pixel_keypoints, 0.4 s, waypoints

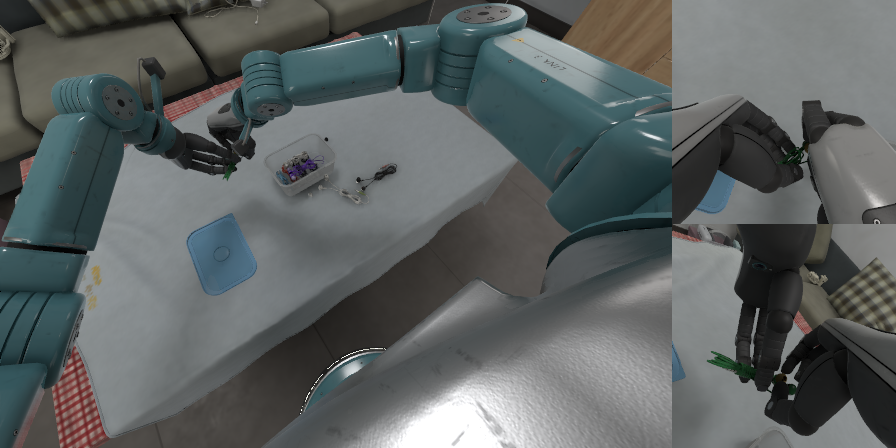R -217 -158 544, -10 42 90, -87 -48 13, 5, tips 17 33 105, 18 61 108, 6 43 74. L -223 -134 525, 77 7 63, 63 -21 -74, 12, tips 14 -32 124, 20 -61 125, 4 -56 125. Camera 566, 0 -44 -90

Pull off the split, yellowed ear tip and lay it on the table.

R384324501405396502398390500t501502501i500498500m500500501 L327381499397401507394407491t502482494i500514495m501506497
